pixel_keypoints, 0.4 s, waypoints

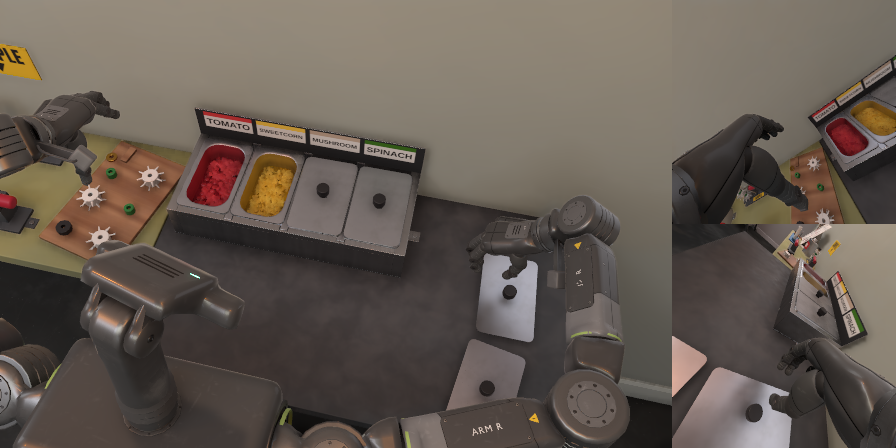R 288 82 1146, -1 54 84, -92 -33 20, 37, tips 15 20 125, 24 73 125, 6 72 125, -10 40 66, -22 39 60. L -377 -126 993, 6 32 95, -22 93 -30, 96, tips 15 12 123, 21 -106 124, 4 -106 125, -13 -107 122, -28 -104 102. Base. Camera 1077, 1 -55 -84

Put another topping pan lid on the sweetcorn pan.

R693536502693595501660577503t500500500i500500500m500500500r500500500l500500500 L228325500 B500500500
